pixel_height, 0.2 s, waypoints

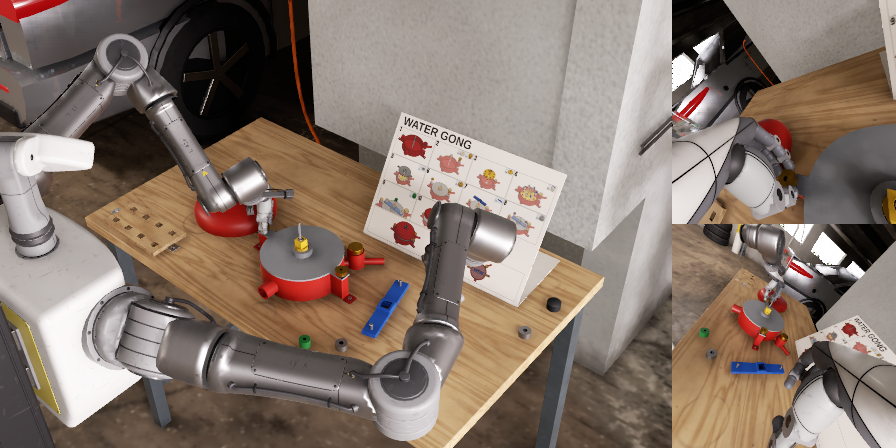R 164 1099 1180, -1 100 0, -43 -1 90, 24, tips 15 23 122, 17 78 124, 7 47 80, -11 44 72. L -206 1192 1513, -1 100 0, 3 0 -100, 18, tips 16 -33 133, 26 -67 135, 6 -69 135, -11 -43 66. Base. Camera 1273, -2 62 78, 100 3 0

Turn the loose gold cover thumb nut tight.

R440288174t499500500i500500500m500500500r500500500 L262224080500554499485t501481494i498510497m500511496r500499497 B500500500
